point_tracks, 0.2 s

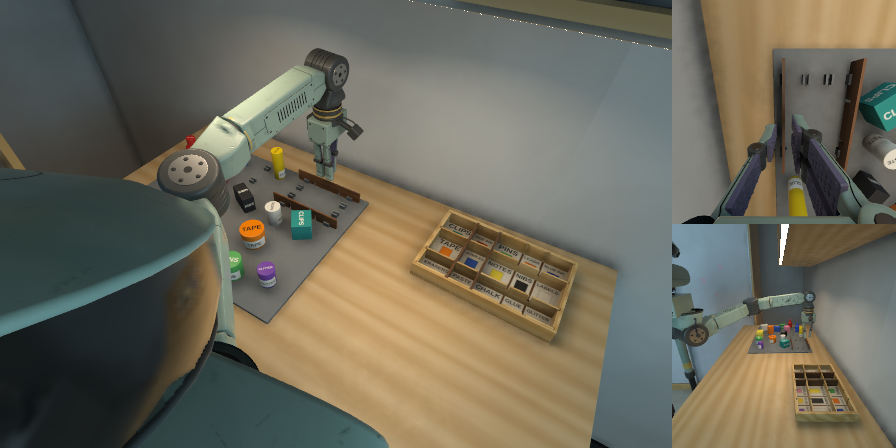R -18 -135 967, 0 70 71, -54 60 -59, 19. Base. Camera 677, 0 -70 -71
0: (326.7, 124.0, 0.882)
1: (331.9, 163.2, 0.979)
2: (323.2, 171.6, 0.956)
base: (0.000, 0.000, 0.000)

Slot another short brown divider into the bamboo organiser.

0: (326.8, 125.2, 0.885)
1: (331.5, 164.1, 0.983)
2: (322.8, 172.4, 0.959)
